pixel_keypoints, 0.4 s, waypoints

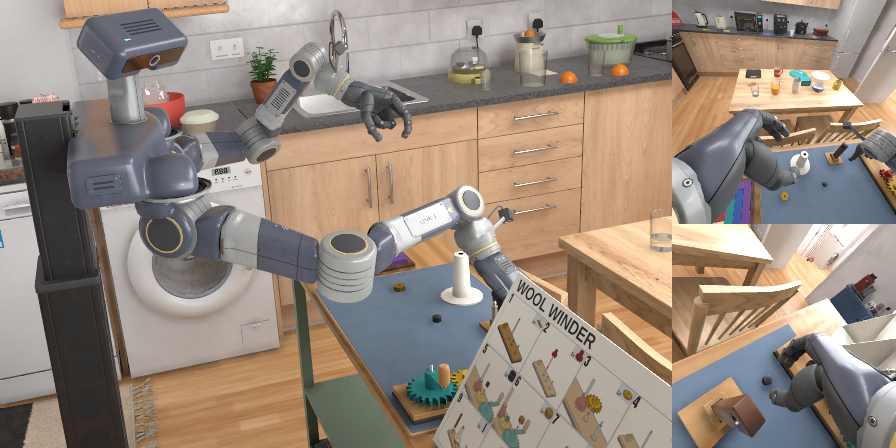R 328 184 1485, 7 93 35, 66 22 -72, 42, tips 15 18 124, 24 76 126, 6 76 125, -10 40 66, -22 39 60. L 117 -191 1699, 33 90 -30, -91 21 -37, 50, tips 15 -15 124, 24 -79 125, 6 -80 125, -10 -40 66, -22 -39 59. Base. Camera 782, -7 -93 -35

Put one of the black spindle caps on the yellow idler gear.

R677569503665651501688664506t500505500i500494500m500495500r500500500l500500500 L535291500541367500568360499t500500500r500500500l500500499 B500500500
